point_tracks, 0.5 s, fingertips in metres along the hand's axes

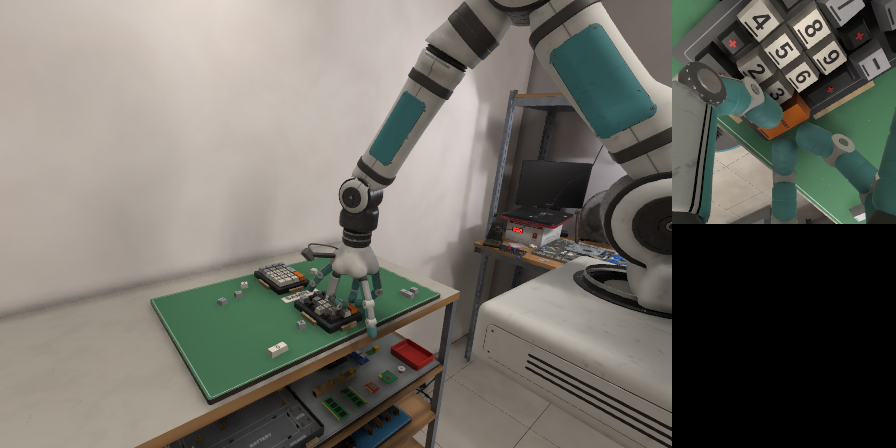R 30 180 754, -8 95 31, 78 -14 61, 17, tips 0 -16 133, 102 -33 138, 9 14 133, -10 14 133, -101 -33 138. Base. Camera 415, 4 -96 -27
0: (353.9, 254.7, 0.717)
1: (342.4, 307.2, 0.743)
2: (355.0, 302.4, 0.765)
3 thumb: (0.000, -0.016, 0.133)
4 index: (0.102, -0.033, 0.138)
5 middle: (0.009, 0.014, 0.133)
6 ring: (-0.010, 0.014, 0.133)
7 little: (-0.101, -0.033, 0.138)
base: (0.000, 0.000, 0.000)

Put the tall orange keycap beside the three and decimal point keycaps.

0: (353.2, 251.4, 0.719)
1: (345.6, 304.6, 0.747)
2: (360.5, 297.4, 0.773)
3 thumb: (0.000, -0.020, 0.133)
4 index: (0.107, -0.034, 0.134)
5 middle: (0.012, 0.016, 0.133)
6 ring: (-0.012, 0.016, 0.133)
7 little: (-0.106, -0.034, 0.134)
